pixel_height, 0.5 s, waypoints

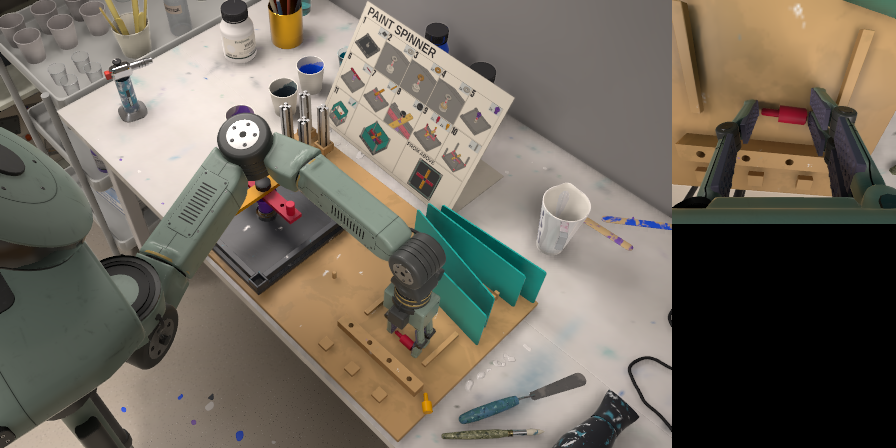R 124 1162 623, 0 100 0, 77 0 -64, 53. Camera 1195, -1 80 61, 100 1 0

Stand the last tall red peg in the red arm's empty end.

R407326064500520500500
